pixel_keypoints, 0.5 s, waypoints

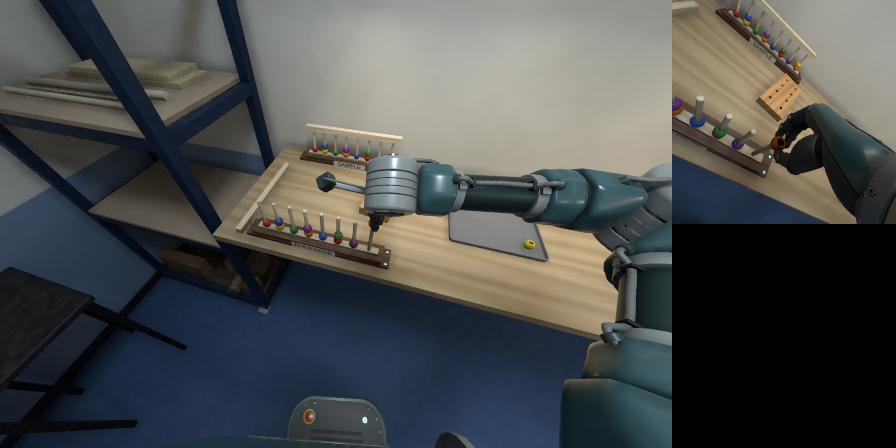R 94 -3 523, 2 65 76, 29 -73 62, 11, tips 15 34 124, 25 64 125, 6 56 124, -10 43 56, -22 41 51. Base. Camera 1423, 0 -65 -76

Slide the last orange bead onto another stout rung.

R545449541537515530539498537t500499500i500501500m500501500r500499500l500500501 B500501500
